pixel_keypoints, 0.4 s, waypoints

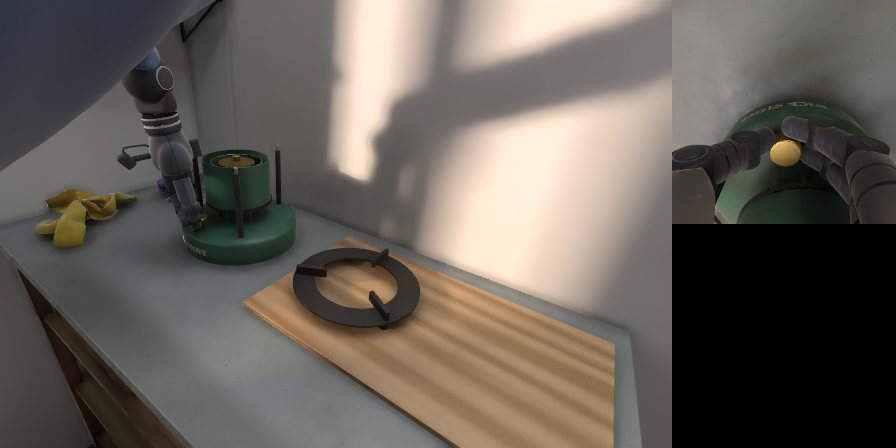R -293 -13 689, 6 85 52, -50 -42 75, 14, tips 0 -20 176, 15 7 173, -15 27 178. Camera 1239, 6 -89 -45

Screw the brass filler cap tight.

R340406494362494499353484499t500496500i500505500m500504500
